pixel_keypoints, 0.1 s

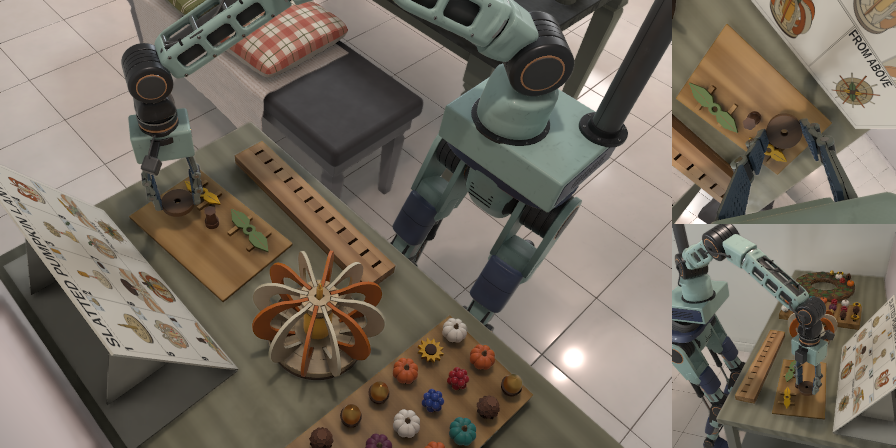R -297 -53 1109, -6 61 79, -96 17 -21, 57. Base. Camera 939, 6 -61 -79

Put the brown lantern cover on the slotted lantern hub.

R338377455367444458329454460 B500500500
